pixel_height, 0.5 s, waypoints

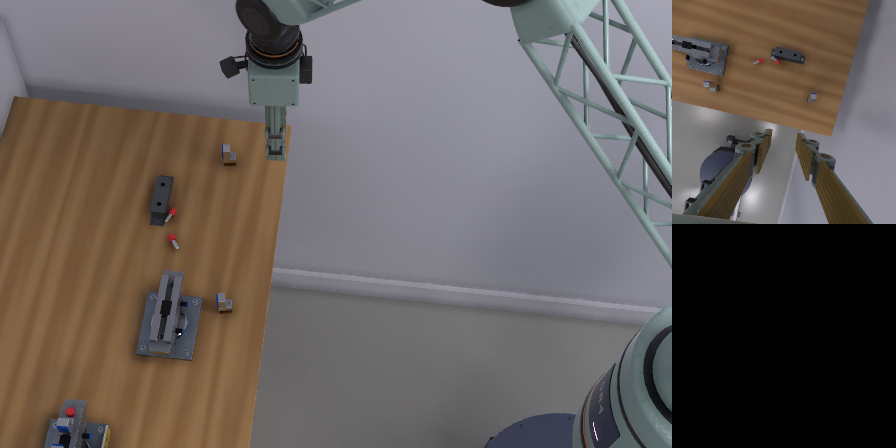R -15 1446 1002, 2 100 -2, 0 2 100, 48. Base. Camera 1645, 6 87 50, 100 -6 0

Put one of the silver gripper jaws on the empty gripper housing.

R224137088502492503496 B500500500
